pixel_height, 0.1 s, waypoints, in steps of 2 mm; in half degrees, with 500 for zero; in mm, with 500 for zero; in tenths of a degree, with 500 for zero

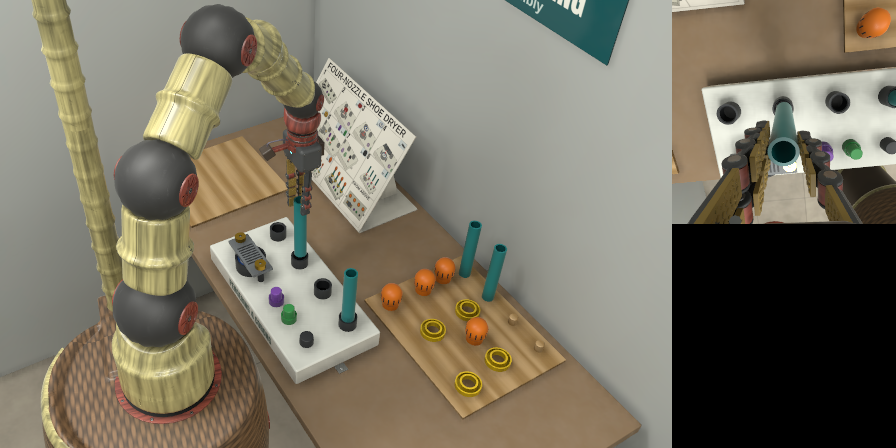R -35 1143 1281, -1 100 -1, 47 -1 -88, 28. Base. Camera 2144, 3 69 73, 100 -4 0

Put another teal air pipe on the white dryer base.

R300202499501501500497 B501499500
